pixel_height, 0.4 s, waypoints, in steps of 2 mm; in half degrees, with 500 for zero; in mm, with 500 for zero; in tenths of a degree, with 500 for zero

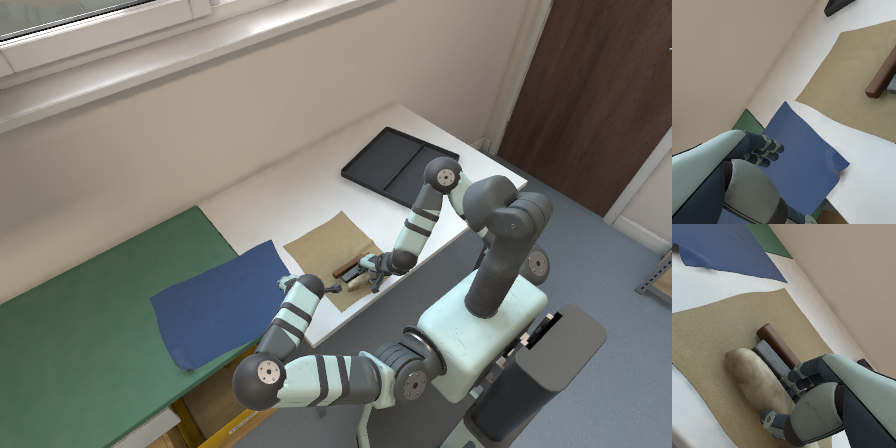R 92 1075 705, -1 100 0, -63 -1 78, 24, tips 14 26 103, 17 63 105, 3 62 105, -10 60 102. L -115 977 576, -1 100 0, 51 1 -86, 81, tips 13 11 103, 18 -89 104, 3 -90 106, -11 -90 102. Base. Camera 1875, -1 76 65, 100 1 0

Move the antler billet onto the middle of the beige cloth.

R363267418500500500485t501517494i500487497m500494499r500497499 L296297449500500500499t500500500i500500501m500500500r500500500 B500500500
